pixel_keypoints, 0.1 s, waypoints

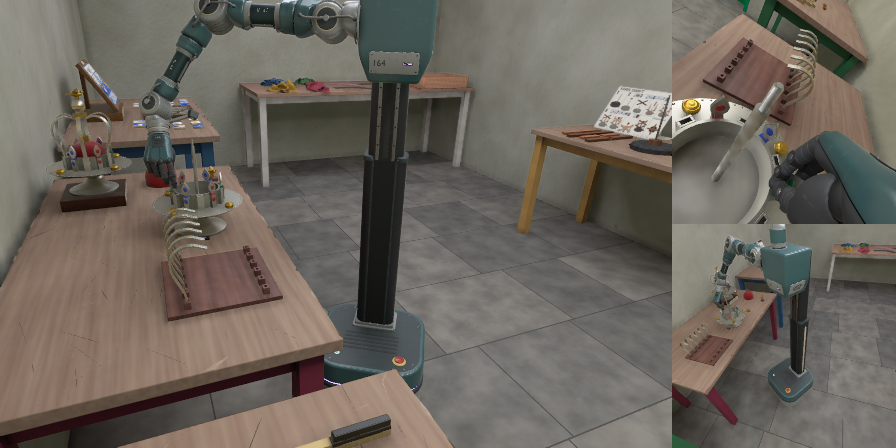R -480 -121 1307, 2 87 49, 21 48 -85, 0, tips 20 53 119, 25 57 126, 5 40 119, -10 43 56, -22 42 51. Base. Camera 1308, 3 -92 -40

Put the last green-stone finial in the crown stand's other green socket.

R328379500336436500335440501t501526481i495477489m499493495r500500500l500500500 B500500500
